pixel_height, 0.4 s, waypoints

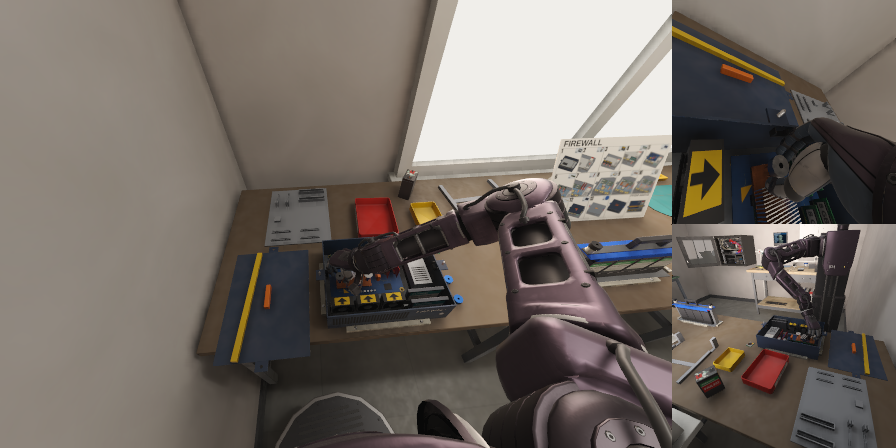R 10 600 337, 0 100 0, -78 0 62, 28, tips 13 18 104, 20 59 105, 5 60 105, -8 34 55, -18 33 50. Base. Head -12 48. Camera 659, 0 74 67, 100 0 0

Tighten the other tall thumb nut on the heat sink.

R339275060500501500489t500504500i500494500m500493500r500500500l500499499 B500500500
